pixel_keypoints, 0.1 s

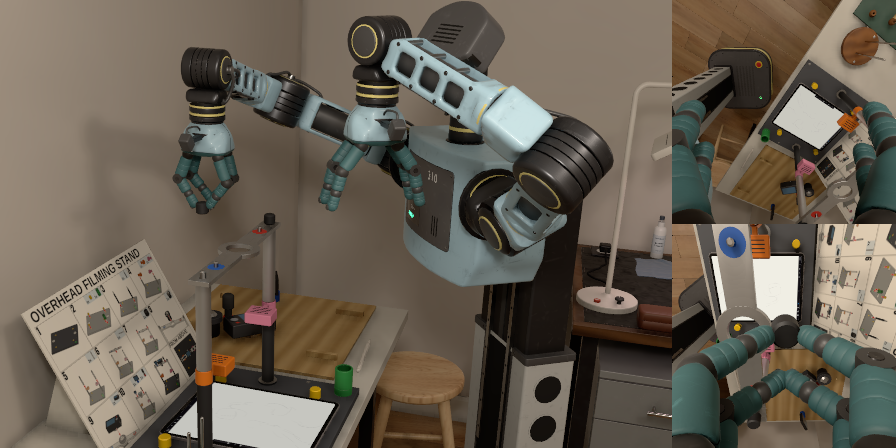R -219 -43 1405, -4 95 29, -96 -12 25, 14, tips 19 -13 129, 19 17 130, -19 5 126, -19 -4 126. L 52 -40 1185, -3 95 30, -95 6 -29, 112, tips 19 66 131, 19 -66 131, -19 -66 131, -19 66 131. Base. Camera 820, 4 -96 -29

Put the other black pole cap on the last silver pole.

R371358500377461501367460498t500531481i500451455m500464468r500535468 L539334499 B508550498
